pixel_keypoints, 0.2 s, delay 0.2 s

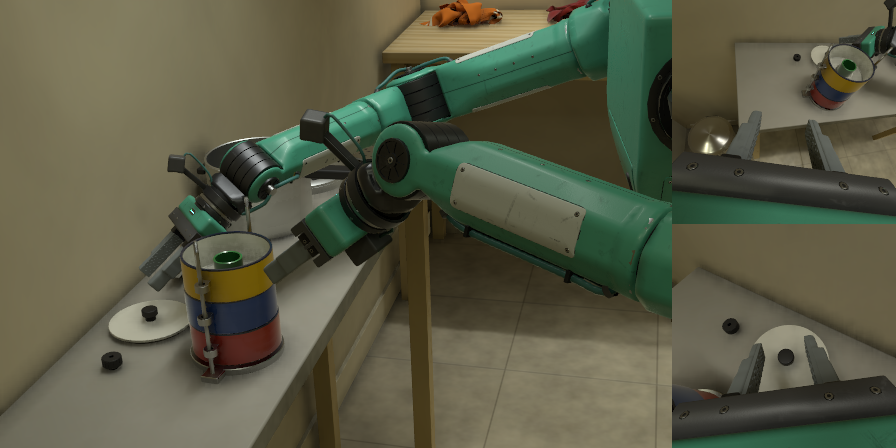R -269 74 1456, -69 73 -3, -40 -34 85, 46. L -44 36 1041, -59 45 67, 55 -38 75, 50. Base. Camera 704, -7 -92 -39

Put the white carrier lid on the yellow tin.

R374490501324591501313565501 L527471500476530500438570500 B500500500
